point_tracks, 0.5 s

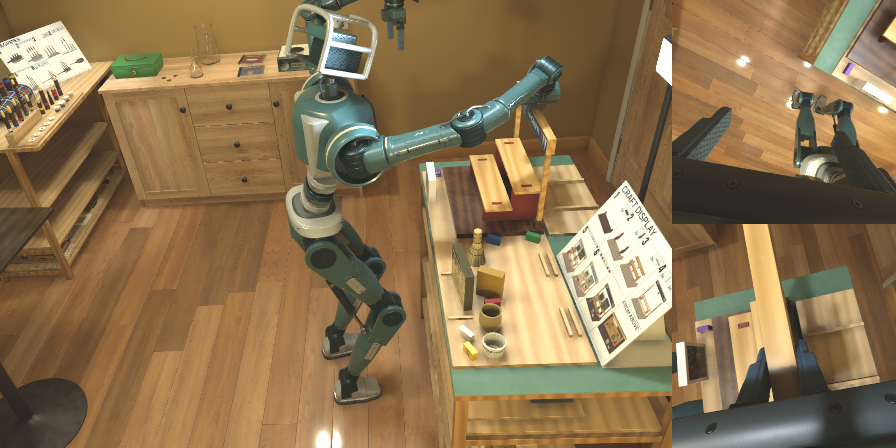R 613 -352 1848, 9 37 92, 100 -5 -8, 26. L 210 -645 2085, 9 80 59, 21 57 -80, 110. Base. Camera 2014, -9 -80 -59
0: (540.0, 87.7, 1.738)
1: (523.7, 110.7, 1.850)
2: (538.8, 109.6, 1.846)
10: (393.7, 5.3, 2.014)
11: (400.2, 46.0, 2.033)
12: (389.3, 34.2, 2.137)
base: (0.000, 0.000, 0.000)

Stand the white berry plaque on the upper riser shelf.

0: (540.0, 87.7, 1.738)
1: (522.5, 110.7, 1.850)
2: (540.1, 109.6, 1.846)
